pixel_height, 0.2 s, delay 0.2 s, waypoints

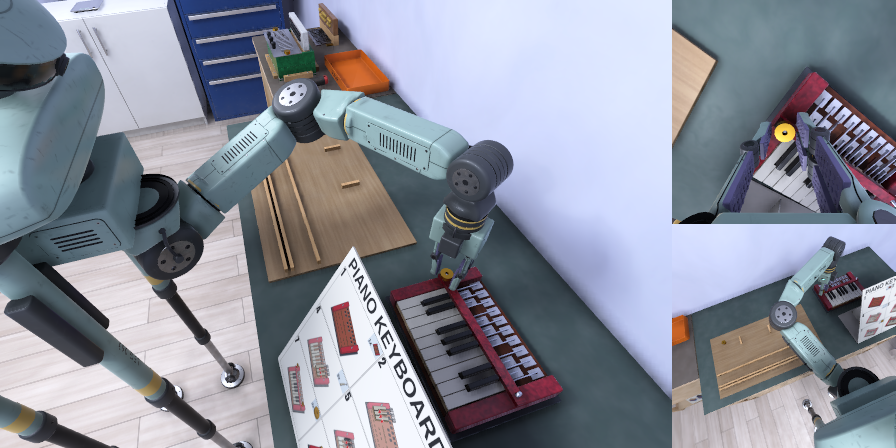R 190 566 394, 0 100 0, 80 0 -60, 32. Base. Camera 641, -3 73 68, 100 4 0

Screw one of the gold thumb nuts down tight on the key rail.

R446270076500402500501 B500500500
